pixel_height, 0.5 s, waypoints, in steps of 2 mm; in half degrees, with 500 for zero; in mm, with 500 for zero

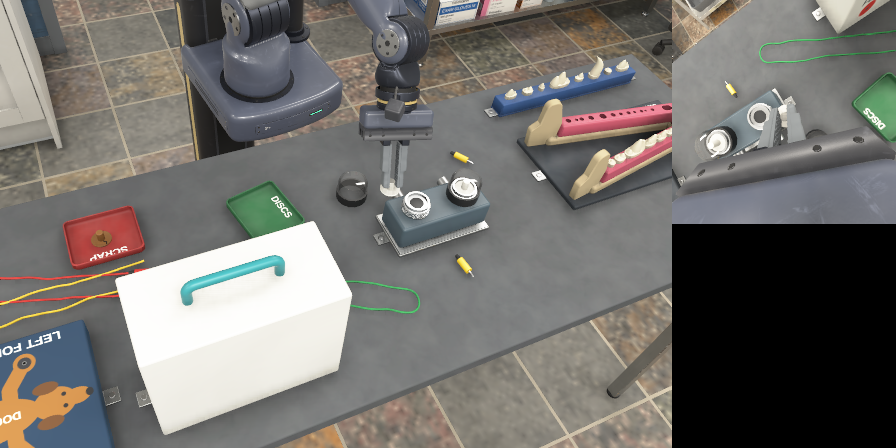R 155 765 711, 5 88 -47, -99 -2 -13, 11. Camera 1756, 6 78 62, 100 -8 0

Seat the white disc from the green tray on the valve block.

R420188488500488500492
